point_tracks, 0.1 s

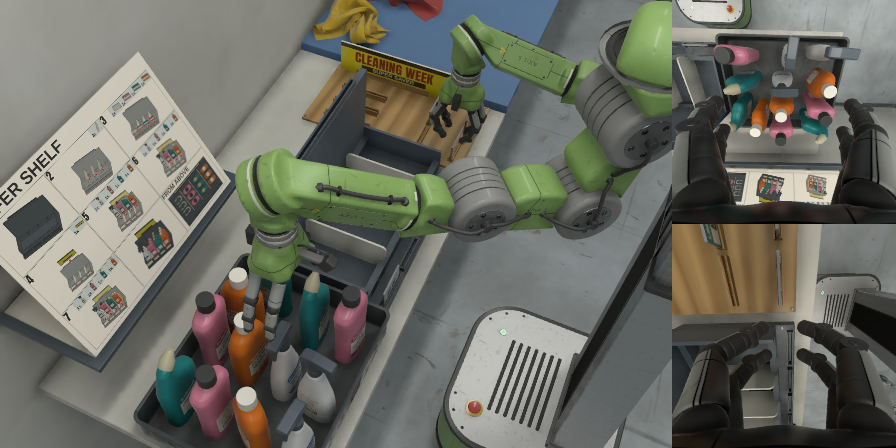R 270 -211 1675, 0 62 78, 90 34 -27, 30, tips 18 -23 147, 18 23 147, -18 23 147, -18 -23 147. L -81 103 1139, 0 61 79, -43 72 -55, 126, tips 18 74 147, 18 -74 147, -18 -74 147, -18 74 147. Base. Camera 1311, 0 -61 -79
0: (462.3, 88.8, 1.581)
1: (444.6, 126.2, 1.681)
2: (465.3, 132.9, 1.668)
3: (0.018, -0.023, 0.147)
4: (0.018, 0.023, 0.147)
5: (-0.018, 0.023, 0.147)
6: (-0.018, -0.023, 0.147)
10: (277.2, 244.1, 1.043)
11: (258.8, 327.6, 1.098)
12: (303.8, 254.6, 1.179)
13: (0.018, 0.074, 0.147)
14: (0.018, -0.074, 0.147)
15: (-0.018, -0.074, 0.147)
16: (-0.018, 0.074, 0.147)
base: (0.000, 0.000, 0.000)

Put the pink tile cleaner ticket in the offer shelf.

0: (466.4, 84.7, 1.629)
1: (449.0, 120.8, 1.730)
2: (469.4, 127.3, 1.717)
10: (277.2, 243.8, 1.044)
11: (258.8, 327.4, 1.099)
12: (303.7, 254.5, 1.179)
